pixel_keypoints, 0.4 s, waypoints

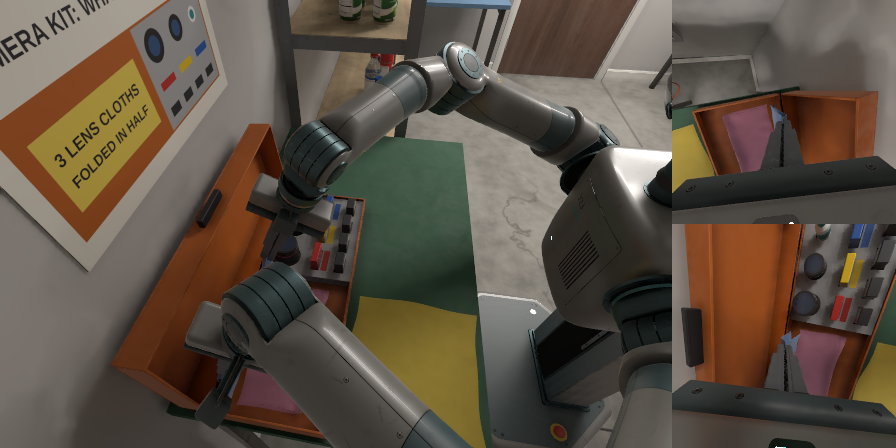R -126 52 659, -39 56 73, 91 37 20, 3. L -163 214 526, -39 52 76, -90 -38 -20, 2. Base. Camera 1503, -2 -65 -76

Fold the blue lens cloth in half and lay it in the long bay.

R447496527422544522436551524 L403688536381711529398719531 B500500500
